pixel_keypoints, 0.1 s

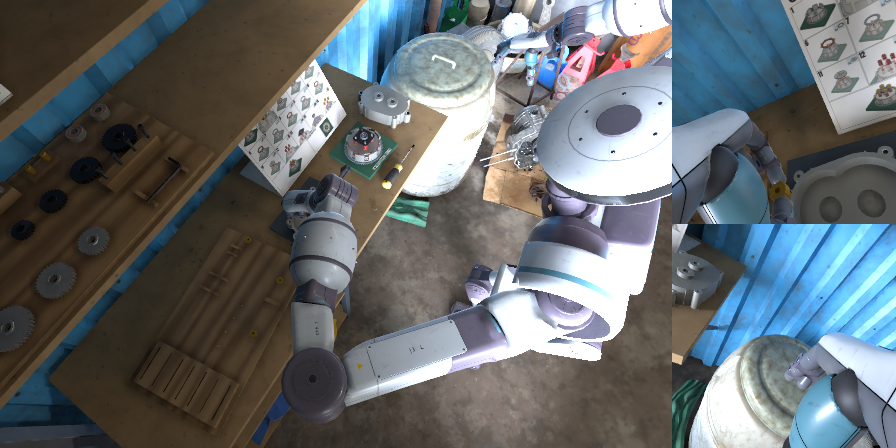R 613 -531 1369, 6 43 90, -68 -64 35, 119, tips 21 -14 152, 30 130 154, 6 130 155. L -96 -21 1193, 5 43 90, 97 21 -15, 5, tips 24 -39 133, 27 -73 135, 9 -55 79. Base. Camera 1185, -5 -43 -90

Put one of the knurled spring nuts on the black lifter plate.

R688226500692285500658255500t500500500 L473432516479464515474464513t501494498i501506497m500501501 B500500500
